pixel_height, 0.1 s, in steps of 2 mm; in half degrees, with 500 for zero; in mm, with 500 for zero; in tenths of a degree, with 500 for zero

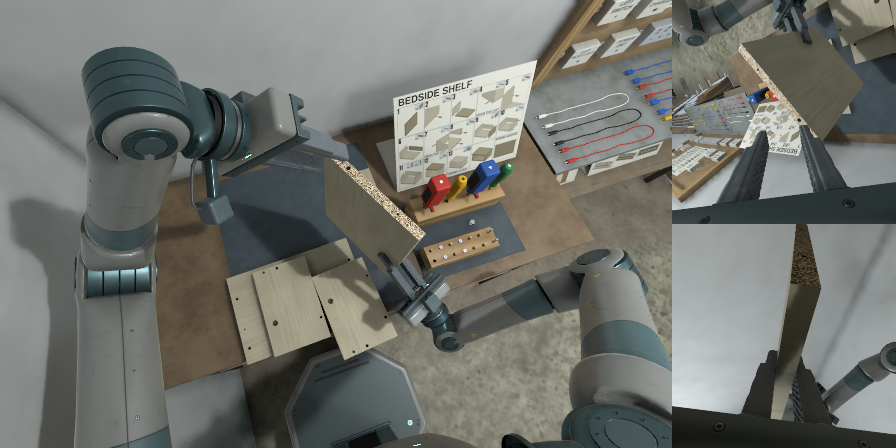R 118 716 196, -59 -50 63, -73 0 -69, 18. L -13 424 260, 57 77 29, -79 61 -3, 40. Base. Camera 1810, 0 94 35, 100 0 0

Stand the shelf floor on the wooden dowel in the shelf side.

R388252548502500502483 L366157695485481528500 B500500500
